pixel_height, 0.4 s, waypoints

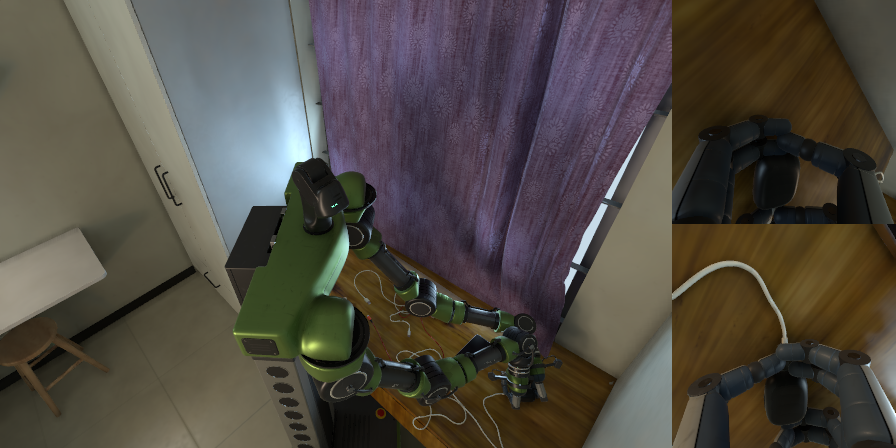R 461 1273 576, 0 100 6, 10 -6 99, 0, tips 0 -7 128, 12 2 127, -12 11 131. L 556 1263 556, 22 85 -47, -17 -44 -88, 0, tips 0 2 124, 12 -2 129, -12 -2 129. Base. Camera 1279, -6 64 77, 100 9 0

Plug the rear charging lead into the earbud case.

R509393008500500499501t500498500i500502500m500502500 L539398010500500500500t500504503i500497502m500496502 B500500500
